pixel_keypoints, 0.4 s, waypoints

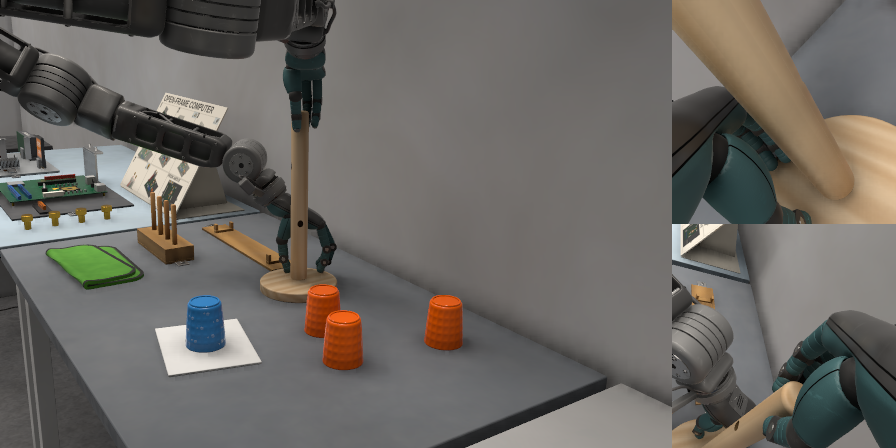R -65 -172 1195, -2 96 27, 3 -27 96, 21, tips 16 31 123, 21 66 125, 3 67 125, -13 62 122. L -58 77 1307, 0 98 18, -99 2 -11, 45, tips 15 -16 125, 21 -76 126, 4 -77 125, -13 -76 122. Base. Camera 1262, 2 -96 -27

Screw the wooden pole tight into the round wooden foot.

R461240499454349508466346490t502526489i499483495m501491497r500500500 L461483505445578504476577504t498491499i500500500m500493504r500500500 B500500500
